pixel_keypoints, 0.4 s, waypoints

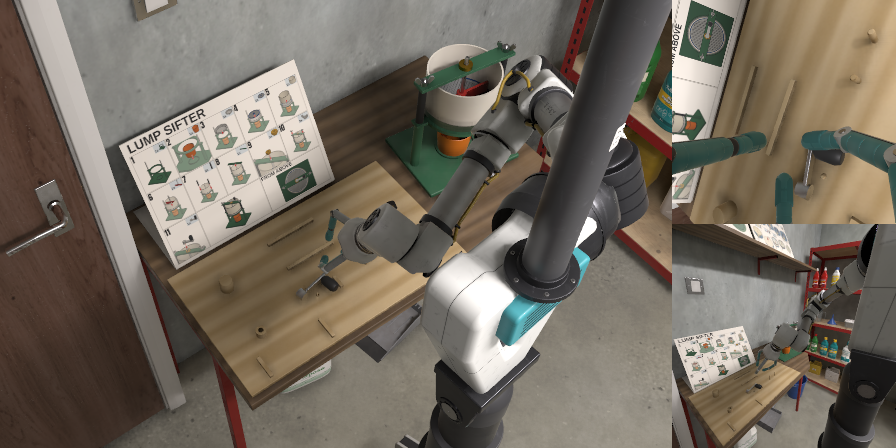R -5 50 1714, -32 13 94, 32 95 -2, 34, tips 0 -23 199, 20 12 200, -21 12 200. Base. Camera 1543, 0 -59 -81

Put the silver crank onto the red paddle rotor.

R507571519480558516500590521i500500500m500499500 B500500500
